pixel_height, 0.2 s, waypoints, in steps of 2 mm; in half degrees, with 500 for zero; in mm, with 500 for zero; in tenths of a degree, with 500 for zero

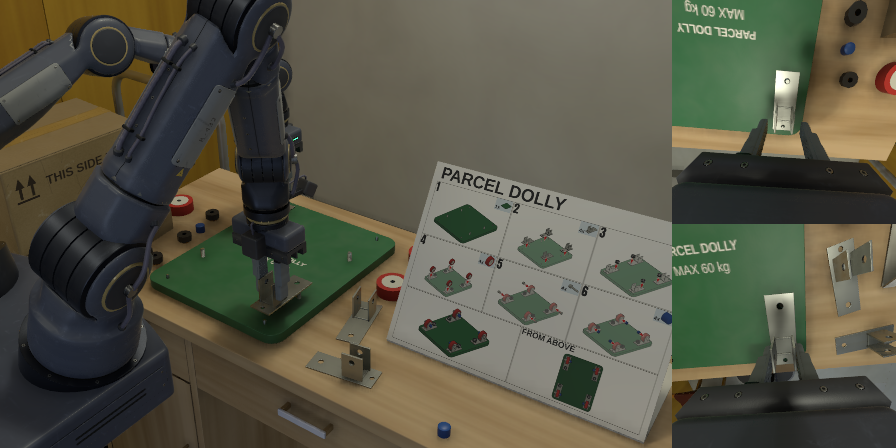R -112 721 1054, 0 100 0, 80 0 -60, 30. L -130 710 1400, 0 100 -1, -80 0 60, 46. Base. Camera 1550, -1 50 87, 100 2 0

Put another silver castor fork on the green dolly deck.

R272288414501500500470 L274182420 B500500500
